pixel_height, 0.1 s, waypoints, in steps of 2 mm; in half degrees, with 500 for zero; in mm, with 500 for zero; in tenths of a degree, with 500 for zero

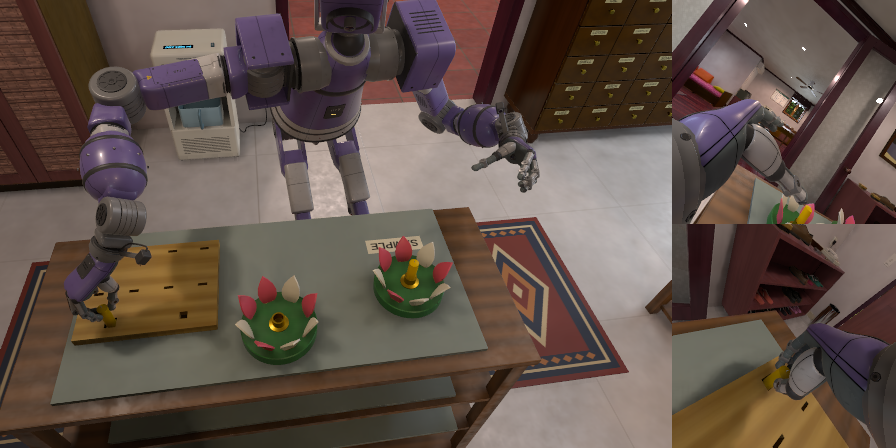R -445 826 502, 0 100 0, -78 0 -62, 13, tips 15 33 123, 24 61 125, 6 60 124, -10 41 63. L 383 666 772, -74 12 -66, -58 38 72, 96, tips 15 12 123, 21 -106 124, 4 -106 125, -13 -107 122. Base. Camera 1612, 2 74 67, 100 -3 0

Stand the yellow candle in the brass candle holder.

R102301408500500500488t501512497i499492498m500494498r500500496 L498171473499500500500 B499500500
